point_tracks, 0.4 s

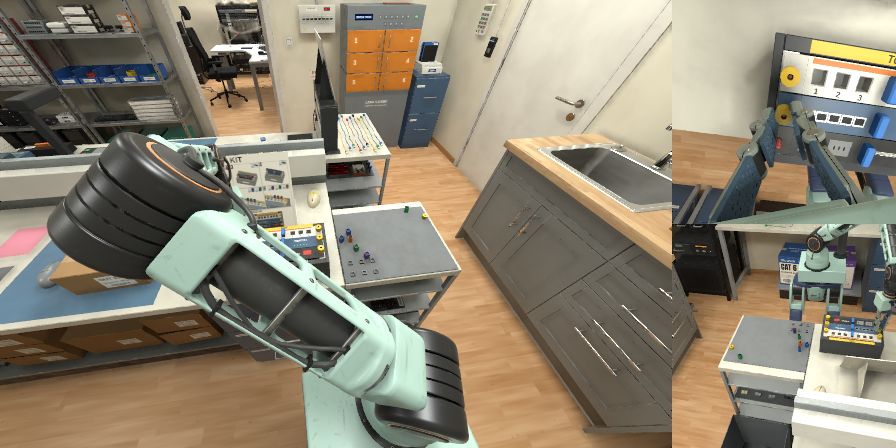R -287 57 691, 0 69 72, 85 -38 36, 18. Base. Camera 676, 0 -69 -72
0: (228.5, 213.3, 0.605)
1: (235.7, 244.1, 0.684)
2: (248.1, 238.9, 0.698)
base: (0.000, 0.000, 0.000)

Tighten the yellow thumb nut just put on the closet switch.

0: (228.4, 213.5, 0.604)
1: (233.1, 245.4, 0.681)
2: (250.5, 238.1, 0.700)
